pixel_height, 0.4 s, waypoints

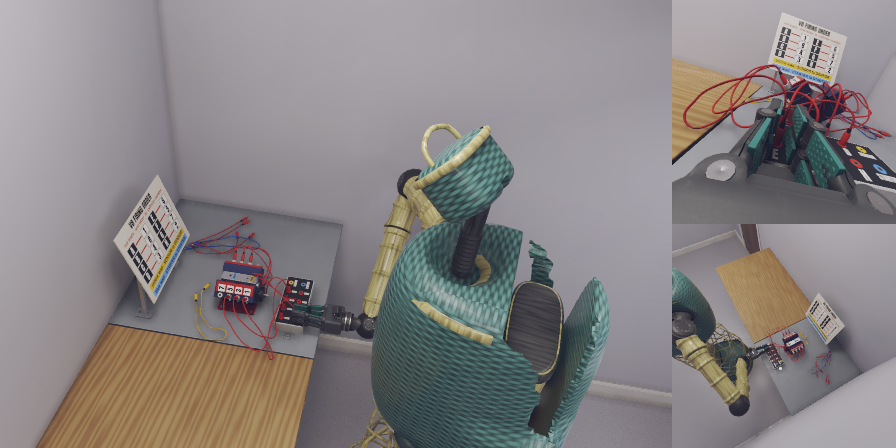R -4 1461 1270, -99 0 15, 15 0 99, 16. Base. Camera 1534, 5 65 76, 100 -8 0

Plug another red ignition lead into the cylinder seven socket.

R300312077500500500500 B500500500
